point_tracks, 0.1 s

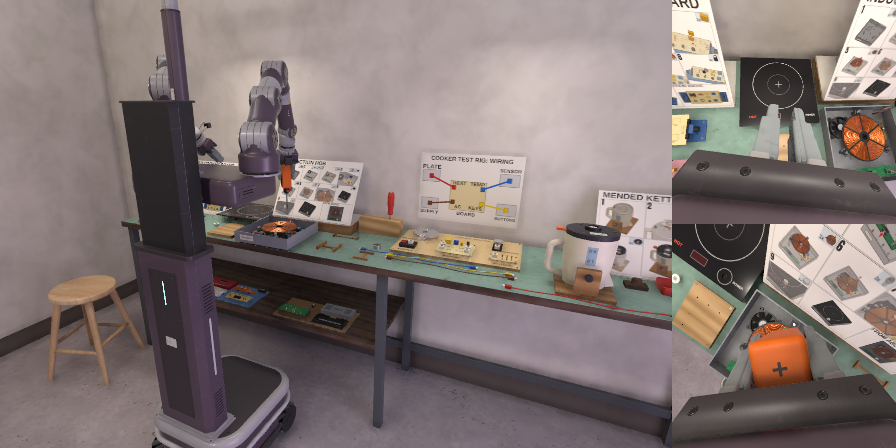R -227 -217 1765, -11 79 60, 94 -11 32, 46. L -545 -303 1826, 44 51 74, 79 17 -59, 16. Base. Camera 575, -1 -96 -29
0: (285.7, 151.0, 1.693)
1: (277.4, 175.4, 1.755)
2: (291.9, 174.4, 1.776)
10: (200.2, 140.9, 1.738)
11: (220.5, 158.2, 1.816)
12: (215.8, 157.7, 1.837)
base: (0.000, 0.000, 0.000)

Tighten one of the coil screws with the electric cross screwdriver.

0: (285.1, 150.4, 1.689)
1: (278.0, 174.9, 1.753)
2: (290.3, 174.0, 1.770)
10: (199.4, 140.7, 1.734)
11: (219.8, 158.0, 1.812)
12: (215.1, 157.5, 1.833)
base: (-0.030, 0.020, 0.000)
